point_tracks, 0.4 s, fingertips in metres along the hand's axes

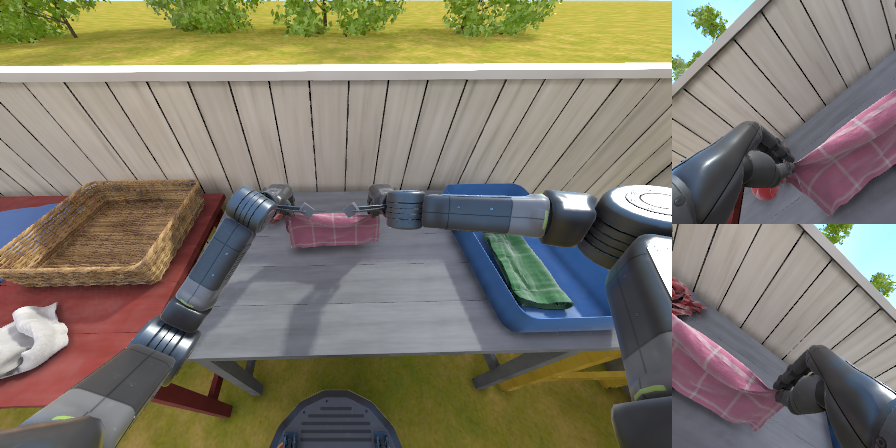R 106 -35 651, -3 44 90, -7 -90 44, 0, tips 12 39 125, 22 50 126, 5 55 127, -13 47 122, -28 49 110. L -136 -35 650, 2 44 90, -6 90 -44, 0, tips 18 -43 124, 23 -56 127, 5 -46 123, -13 -47 122, -28 -49 109. Base. Head 0 43. Camera 1382, 0 -70 -71
0: (379.8, 186.6, 0.544)
1: (371.8, 213.9, 0.647)
2: (370.9, 207.9, 0.656)
3 thumb: (0.012, 0.039, 0.125)
4 index: (0.022, 0.050, 0.126)
5 middle: (0.005, 0.055, 0.127)
6 ring: (-0.013, 0.047, 0.122)
7 little: (-0.028, 0.049, 0.110)
10: (278.1, 186.8, 0.543)
11: (287.7, 213.9, 0.646)
12: (288.8, 207.9, 0.655)
13 thumb: (0.018, -0.043, 0.124)
14 index: (0.023, -0.056, 0.127)
15 middle: (0.005, -0.046, 0.123)
16 ring: (-0.013, -0.047, 0.122)
17 little: (-0.028, -0.049, 0.109)
base: (0.000, 0.000, 0.000)
head: (0.000, 0.750)

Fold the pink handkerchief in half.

0: (380.6, 203.7, 0.545)
1: (371.8, 224.2, 0.654)
2: (371.0, 217.9, 0.661)
3 thumb: (0.019, 0.076, 0.106)
4 index: (0.018, 0.029, 0.115)
5 middle: (0.005, 0.041, 0.120)
7 little: (-0.028, 0.050, 0.110)
10: (277.3, 204.1, 0.544)
11: (287.7, 224.7, 0.654)
12: (288.7, 218.3, 0.660)
13 thumb: (0.019, -0.077, 0.105)
14 index: (0.019, -0.031, 0.116)
15 middle: (0.005, -0.041, 0.121)
17 little: (-0.027, -0.050, 0.109)
